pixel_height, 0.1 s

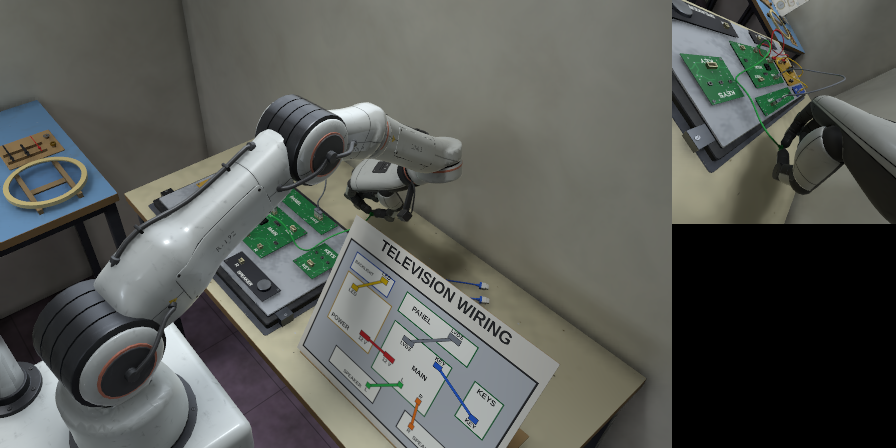R 87 911 1044, 6 96 28, -86 -9 49, 0, tips 24 51 154, 26 78 156, 9 64 89, -14 61 79, -31 59 72. Base. Camera 967, 0 67 74, 100 0 0

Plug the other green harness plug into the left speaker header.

R367218060501468500501t501507497i501493497m500500500r499501500l501500500
